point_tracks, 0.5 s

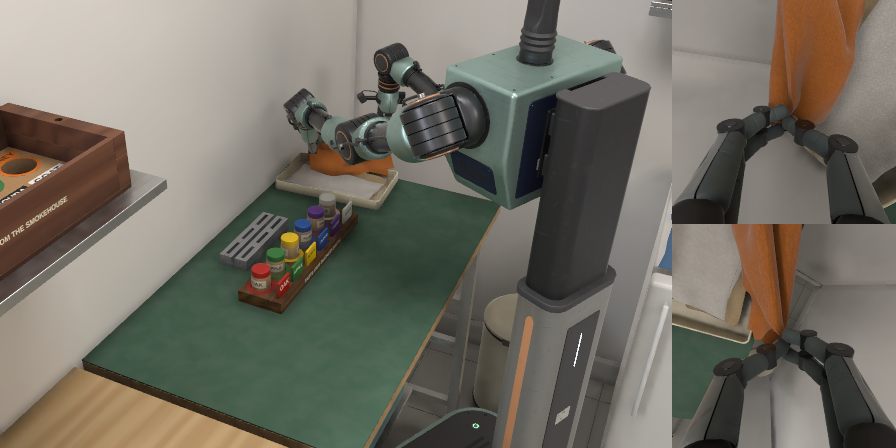R 136 -250 2233, -3 76 65, -7 -65 76, 0, tips 0 -4 142, 12 7 146, -12 4 144. L -56 -229 2227, 13 27 95, -3 96 -27, 0, tips 0 7 142, 12 -4 145, -12 -6 144. Base. Camera 1106, 2 -84 -54
0: (387.0, 95.9, 2.156)
1: (384.2, 135.2, 2.226)
2: (383.4, 131.2, 2.241)
3: (0.000, -0.004, 0.142)
4: (0.012, 0.007, 0.146)
5: (-0.012, 0.004, 0.144)
10: (308.1, 123.6, 2.113)
11: (314.8, 143.8, 2.224)
12: (315.0, 137.0, 2.230)
13: (0.000, 0.007, 0.142)
14: (0.012, -0.004, 0.145)
15: (-0.012, -0.006, 0.144)
base: (0.000, 0.000, 0.000)

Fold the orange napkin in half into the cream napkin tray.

0: (386.6, 94.9, 2.152)
1: (384.1, 134.2, 2.222)
2: (383.4, 130.1, 2.237)
3: (0.000, 0.011, 0.133)
4: (0.012, -0.008, 0.138)
5: (-0.012, -0.007, 0.138)
10: (307.8, 122.4, 2.112)
11: (314.3, 142.5, 2.224)
12: (314.6, 135.8, 2.229)
13: (0.000, -0.008, 0.134)
14: (0.012, 0.010, 0.138)
15: (-0.012, 0.005, 0.139)
